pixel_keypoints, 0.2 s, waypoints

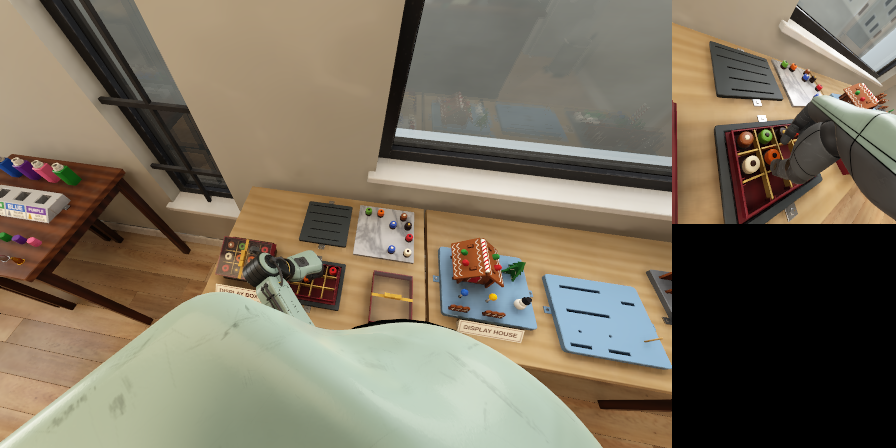R -101 171 906, -1 56 83, 81 -48 33, 16, tips 19 31 149, 20 82 150, 9 51 87, -13 49 79. Base. Head 44 56. Camera 915, 0 -56 -83

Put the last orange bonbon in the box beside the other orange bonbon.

R476535504472564501483554505t500499500i500500499m499501502r500500501 B500500500 E499500
